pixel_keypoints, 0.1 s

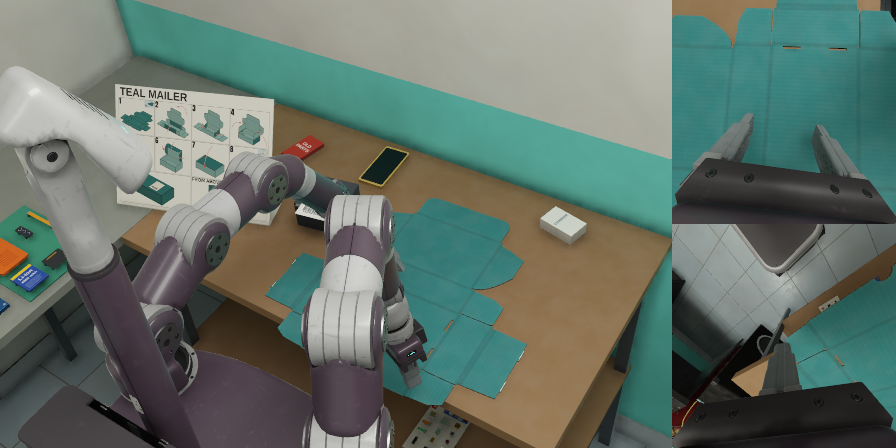R 139 282 1466, 29 77 57, -42 -43 80, 0. L 102 119 1688, 50 75 43, -62 66 -43, 81. Base. Camera 1311, -11 -72 -69

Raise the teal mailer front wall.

R532664522552736520547726520 L522526511538614507562564512 B500500500
